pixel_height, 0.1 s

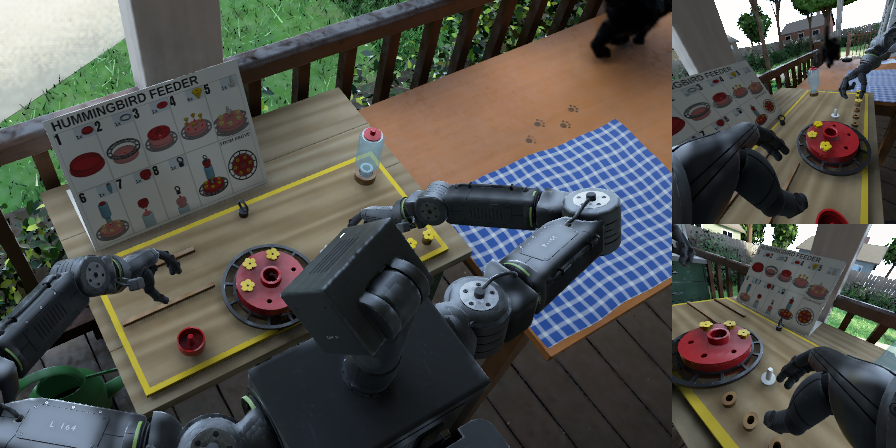R 152 1187 811, -30 89 -34, -71 3 71, 36, tips 12 15 105, 20 63 105, 5 64 105, -8 33 55, -18 32 50. L -215 1108 648, 49 87 -8, -15 0 -99, 50, tips 13 -8 104, 20 -71 105, 5 -70 105, -8 -34 55, -18 -33 50. Base. Camera 1281, 7 81 59, 100 -8 0

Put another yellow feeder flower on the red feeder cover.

R387239087502489502501t500500500r500500499l500500500 L168283173500500500499t500500500i501500499m500500500r500500500l500500500 B500500500
